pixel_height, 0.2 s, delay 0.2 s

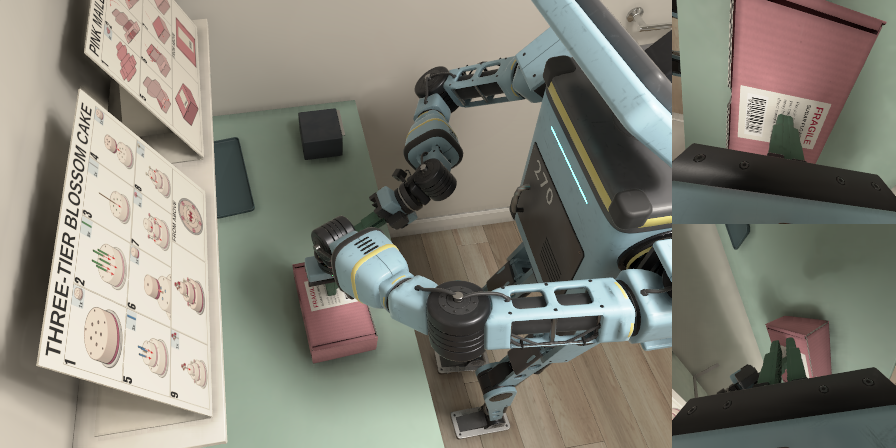R 52 1046 695, -75 63 -20, 61 78 15, 8. L -15 1100 571, -4 100 -1, -97 -4 -23, 0. Base. Camera 1184, 0 83 56, 100 0 0

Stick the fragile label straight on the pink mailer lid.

R359230136500500500501 L343283097500500499500 B500500500
